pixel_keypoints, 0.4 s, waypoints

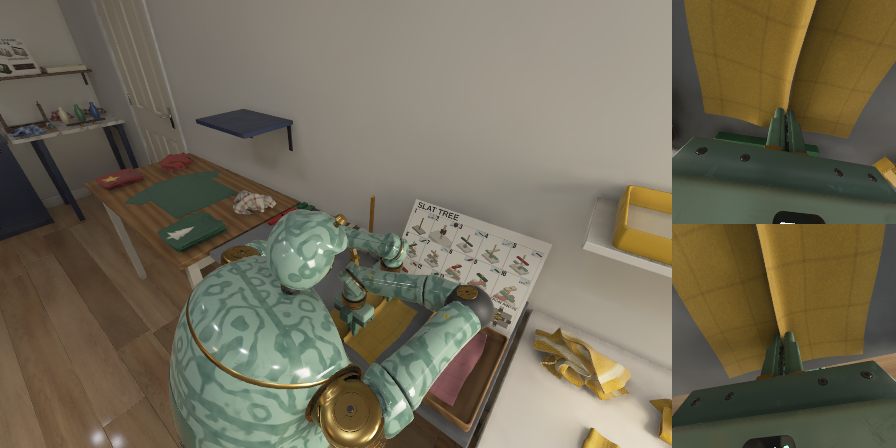R 52 319 928, 1 84 55, 74 36 -57, 4. L 174 246 1037, 1 84 55, -73 -37 57, 2. Base. Camera 789, -1 -84 -55

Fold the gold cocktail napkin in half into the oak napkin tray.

R517612497514651494518656500 L553565497549603494552606500 B500500500
